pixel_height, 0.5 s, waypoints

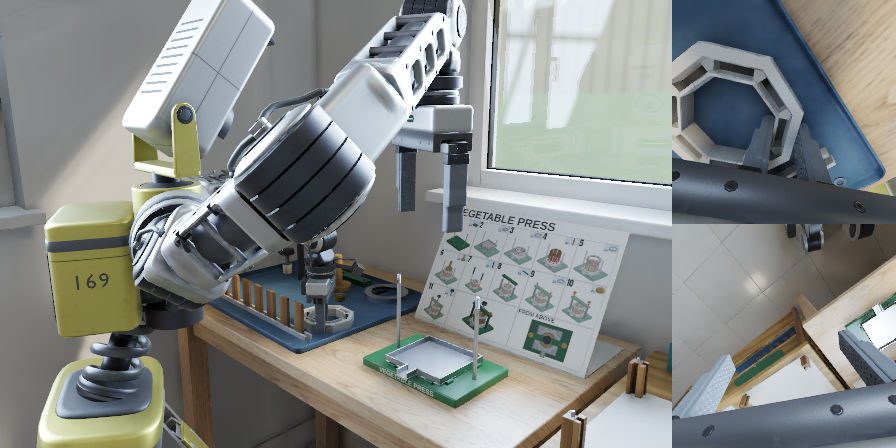R 106 131 639, 0 100 0, -29 0 96, 110. L -40 516 1212, 0 100 0, -17 0 -99, 23. Base. Camera 535, 0 22 98, 100 2 0

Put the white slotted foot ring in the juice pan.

L324298086500500500477 B500500500
